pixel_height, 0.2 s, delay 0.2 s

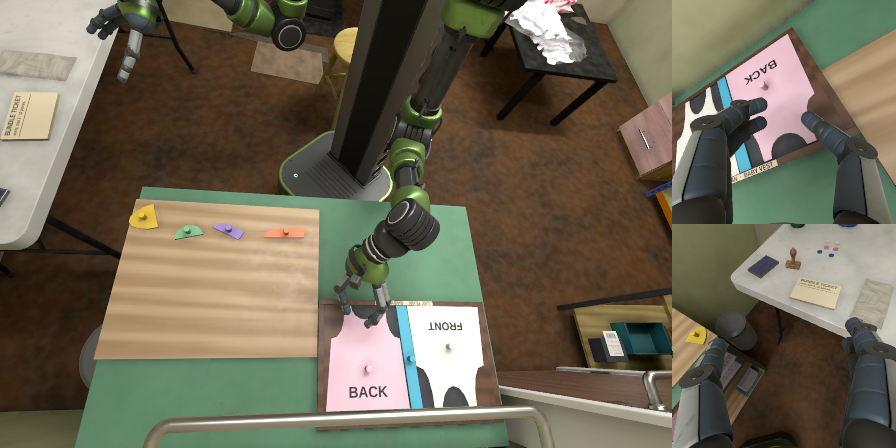R -418 554 609, -65 62 -44, -56 0 83, 126, tips 0 -75 146, 12 74 147, -12 74 147. L 153 669 74, -2 67 -74, -82 41 39, 37, tips 0 28 145, 12 -26 147, -12 -26 147. Base. Camera 766, 14 91 38, 99 -15 0

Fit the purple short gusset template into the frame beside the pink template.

R109051212500500500500 L312279096501543501499t500501500i500500500m500500500 B500500500
